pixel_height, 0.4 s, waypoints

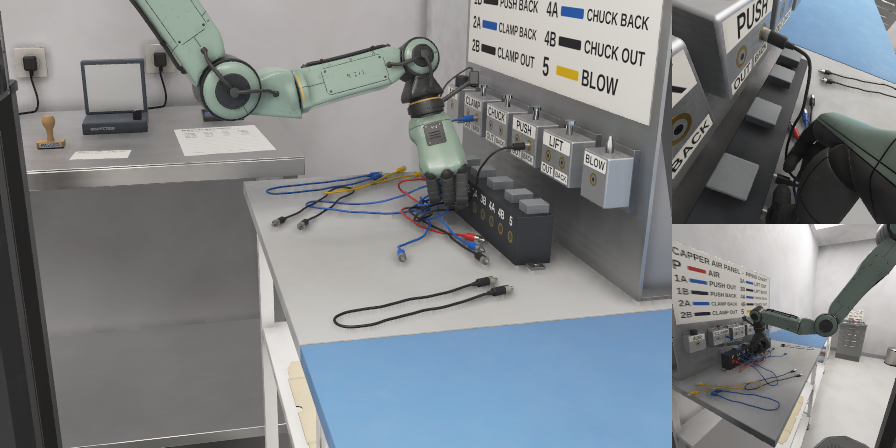R 216 432 1426, 21 92 34, 8 33 -94, 9, tips 23 37 129, 23 77 131, 8 52 89, -13 48 80. Base. Camera 477, 0 32 95, 100 1 0

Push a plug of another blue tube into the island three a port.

R435177092500500500499t500500500i500499499m500501500r500500500 B500500500
